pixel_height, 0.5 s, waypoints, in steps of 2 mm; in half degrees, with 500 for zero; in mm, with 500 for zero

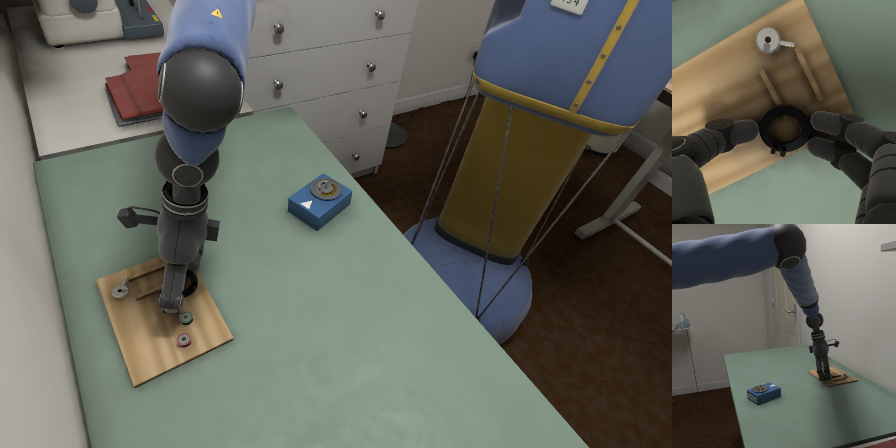R -196 614 428, -18 98 -3, -4 2 100, 53, tips 0 -38 163, 15 37 164, -15 37 163. Camera 1433, 8 72 69, 99 -10 0

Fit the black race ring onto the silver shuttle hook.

R179282408500500500491t500503498i500497497m500497497
